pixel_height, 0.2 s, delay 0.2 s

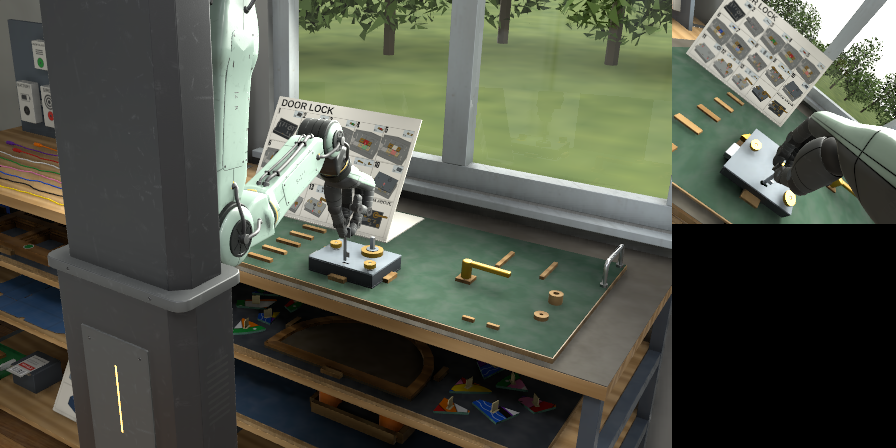R 26 611 1520, 1 100 4, 52 -4 85, 0, tips 19 49 148, 31 66 150, 8 65 149, -14 52 67. Base. Camera 735, 0 37 93, 100 -1 0

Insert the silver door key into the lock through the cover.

R343228121500499501501t502517494i498491497m499492496r500500500
